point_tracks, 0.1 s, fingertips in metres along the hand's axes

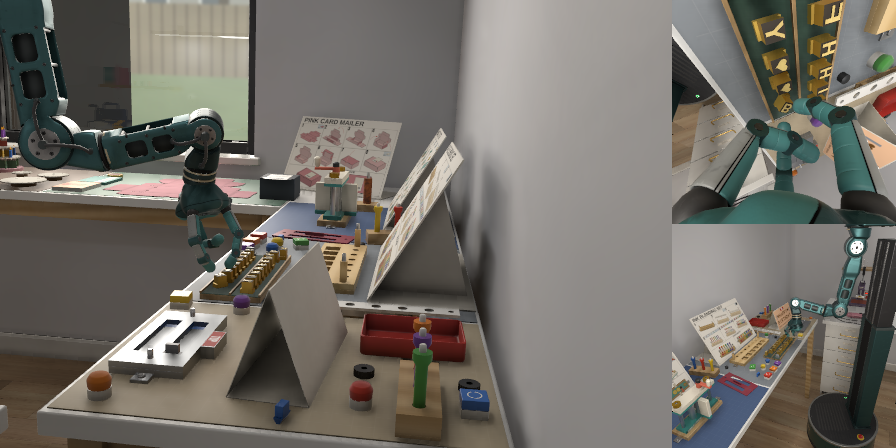R -218 72 1203, 25 96 -13, 61 -26 -75, 32, tips 0 30 107, 19 11 153, -19 11 153. Base. Camera 372, 4 -98 -20
0: (200.3, 199.5, 1.219)
1: (208.6, 265.4, 1.223)
2: (222.0, 259.3, 1.184)
3 thumb: (0.000, 0.030, 0.107)
4 index: (0.019, 0.011, 0.153)
5 middle: (-0.019, 0.011, 0.153)
base: (0.000, 0.000, 0.000)

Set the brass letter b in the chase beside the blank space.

0: (201.2, 202.2, 1.219)
1: (209.1, 268.1, 1.223)
2: (222.8, 262.2, 1.184)
3 thumb: (0.000, 0.030, 0.106)
4 index: (0.019, 0.012, 0.153)
